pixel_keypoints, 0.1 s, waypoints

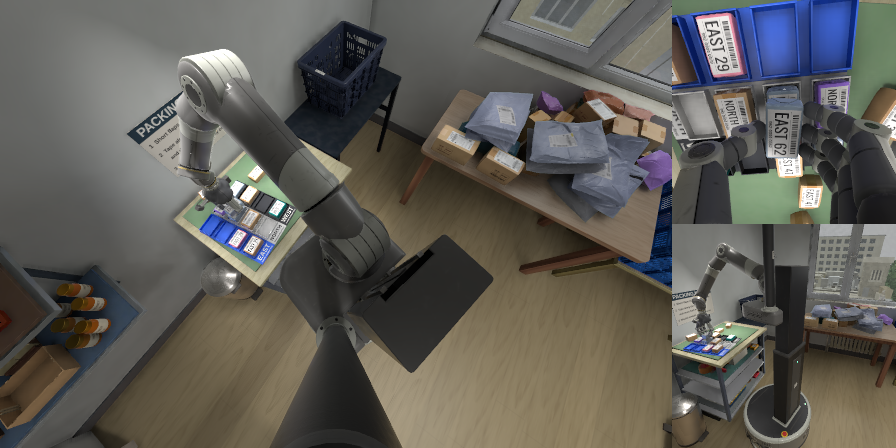R -454 -81 977, 0 36 93, -82 -53 20, 42, tips 0 -34 176, 30 31 178, 0 31 179, -30 31 178. Base. Camera 985, 0 -36 -93

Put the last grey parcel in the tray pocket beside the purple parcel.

R370461488388483491380476487t500504499i500498500m500497499r500498500
